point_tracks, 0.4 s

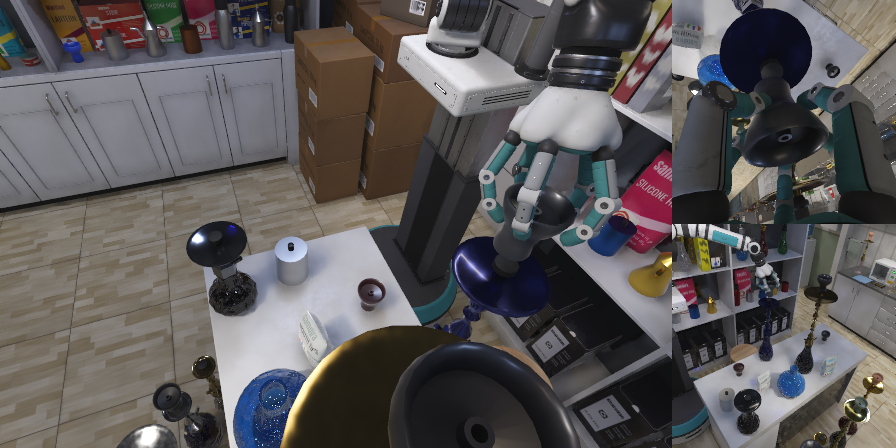R 238 -6 427, -9 91 41, -9 40 -91, 65, tips 0 -34 144, 33 -11 146, 26 36 146, -24 35 145, -33 -11 145. Camera 929, 5 -67 -74
0: (566.4, 115.7, 0.378)
1: (517.6, 205.7, 0.466)
2: (547.1, 232.8, 0.388)
3: (0.000, -0.034, 0.144)
4: (0.033, -0.011, 0.146)
5: (0.026, 0.036, 0.146)
6: (-0.024, 0.035, 0.145)
7: (-0.033, -0.011, 0.145)

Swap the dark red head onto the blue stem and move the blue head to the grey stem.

0: (488.3, 107.0, 0.408)
1: (456.0, 194.5, 0.489)
2: (462.4, 212.3, 0.426)
3: (0.000, -0.001, 0.126)
4: (-0.010, 0.003, 0.115)
5: (-0.002, -0.004, 0.118)
6: (0.004, -0.006, 0.117)
7: (0.007, 0.004, 0.117)
